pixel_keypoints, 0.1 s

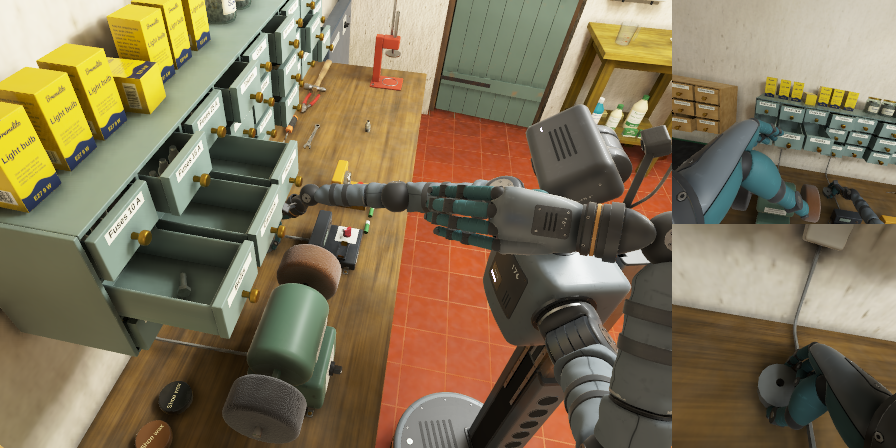R -218 52 1369, -26 88 40, -86 -40 31, 40, tips 15 11 124, 15 87 126, 6 43 70, -10 40 62, -21 39 56. L 181 -29 596, -38 -11 92, 91 11 39, 96, tips 15 12 123, 21 -106 124, 4 -106 125, -13 -107 122, -28 -104 102. Camera 1868, 3 -72 -70

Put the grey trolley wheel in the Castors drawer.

R436467491433525491421516488t501518498i501482499m500500497r500500497l501500499 L707476500
